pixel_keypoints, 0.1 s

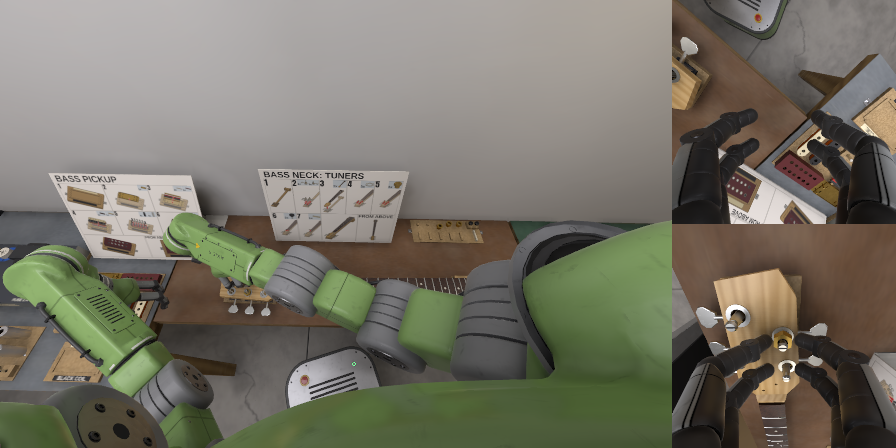R -278 156 749, 21 54 82, 2 -84 54, 23, tips 18 -19 146, 18 19 147, -18 20 146, -18 -19 146. L -492 220 628, 0 54 84, -78 53 -34, 55, tips 19 36 147, 18 -36 147, -18 -36 147, -18 35 147. Base. Head -16 57. Camera 782, 0 -54 -84

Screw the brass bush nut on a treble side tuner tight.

R388551505409580512411569497t500505500i500495500m500495500r500505500 L275605500297638502324612498i500500500m500500500r500500500 B500500500
